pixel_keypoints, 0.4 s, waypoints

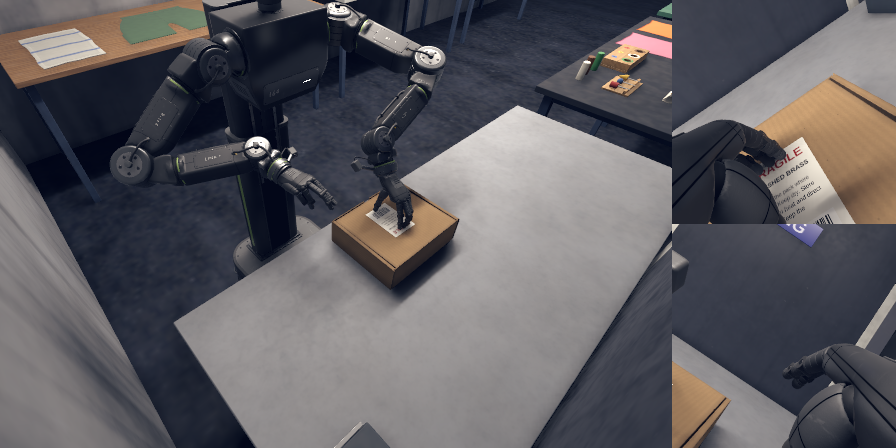R -37 -47 911, 54 77 33, 53 -1 -85, 81, tips 13 -11 103, 20 89 104, 6 90 105, -9 33 56, -18 33 50. L 142 -20 1009, -12 80 59, -67 -50 54, 81, tips 12 8 104, 18 -85 105, 4 -87 105, -11 -87 102, -23 -84 88. Base. Camera 796, 1 -70 -71

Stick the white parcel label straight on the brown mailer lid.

R456410500t500501500i500500500m500500500r500500500l500500500 L562424491539470490564496494t500500500i500500500m499505501r500501500l500500500 B500500500
